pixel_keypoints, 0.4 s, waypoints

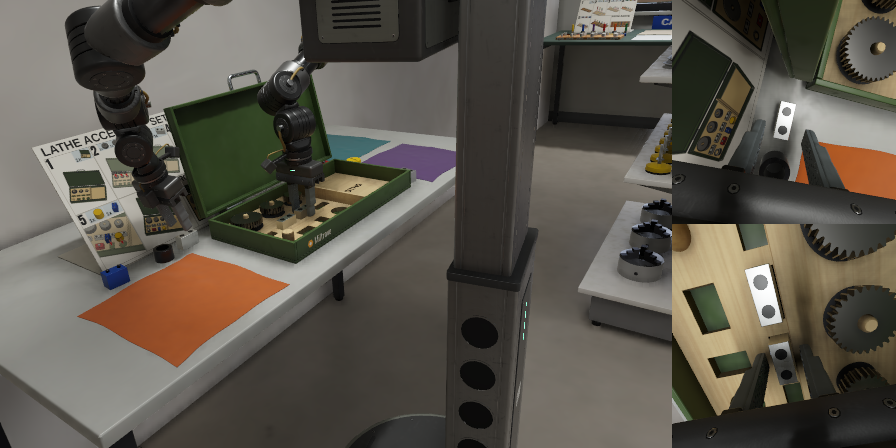R -79 -36 1294, 7 91 41, -81 -18 55, 36. L -353 -4 1198, 24 75 62, 82 18 -54, 42. Base. Camera 530, -7 -91 -41

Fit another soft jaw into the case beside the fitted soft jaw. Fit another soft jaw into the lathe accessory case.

R464370490478445490460441490 L319432500
